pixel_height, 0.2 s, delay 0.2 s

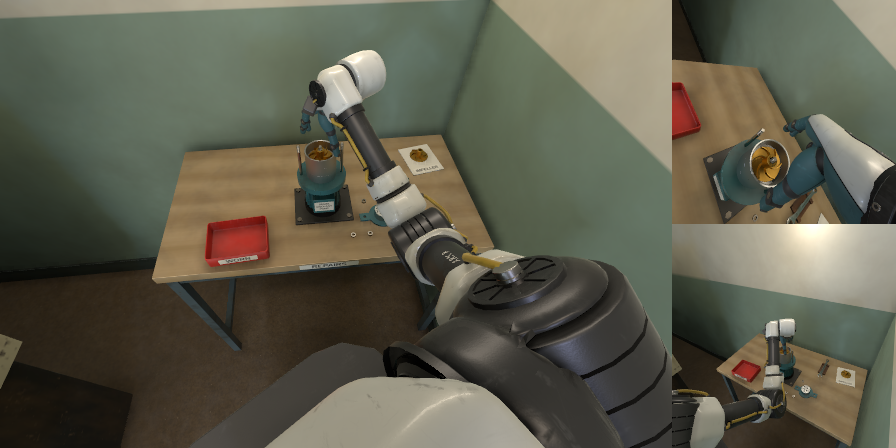R -36 487 606, 0 100 0, -66 0 75, 96, tips 15 -12 123, 24 106 124, 6 106 125, -10 41 66, -22 39 60. Base. Head -36 54. Camera 732, 0 81 59, 100 0 0

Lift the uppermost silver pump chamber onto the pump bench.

R320151207t501500500i499499500m500500500r500500500l501501500 B500500500
